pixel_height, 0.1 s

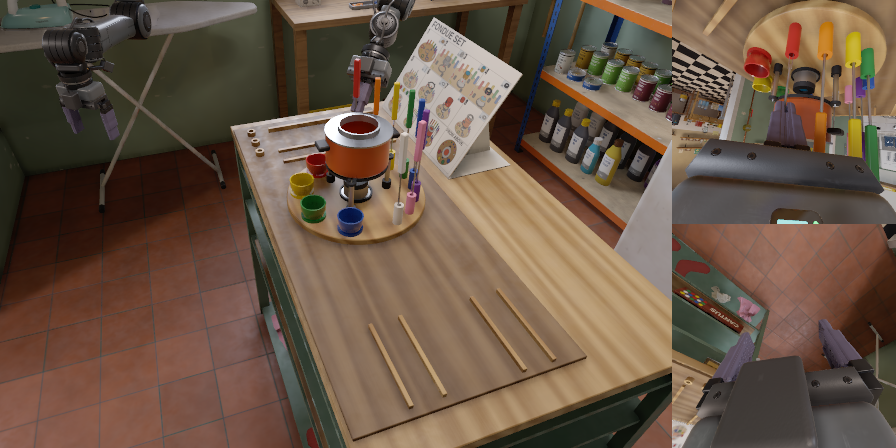R -594 612 1059, 0 100 0, -95 0 30, 94. L 54 562 1078, -31 69 -66, 91 0 -42, 2. Base. Camera 735, 0 65 76, 100 0 0

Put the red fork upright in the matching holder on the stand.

R094129124 L357114156499500500498 B500500500
